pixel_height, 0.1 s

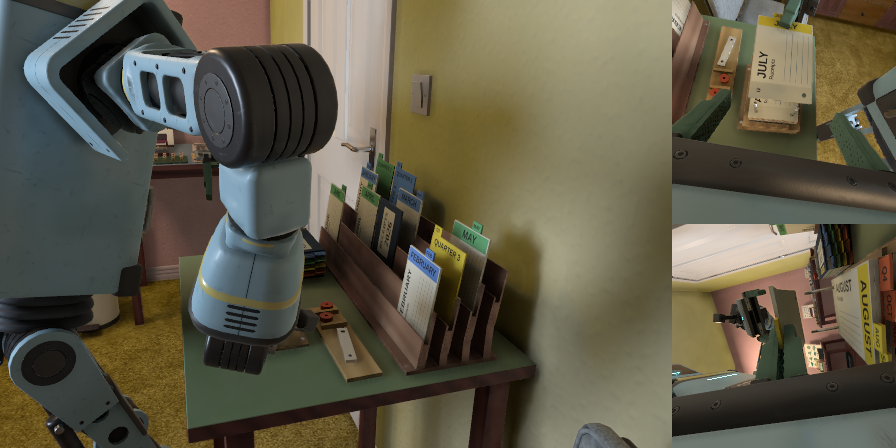R -119 313 746, -3 -7 100, -2 100 7, 3. L -173 245 935, 15 67 -73, -98 0 -20, 110. Base. Camera 470, 1 31 95, 100 -2 0

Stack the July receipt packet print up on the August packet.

R257266147500501500497 L241191225500500500500 B500500500
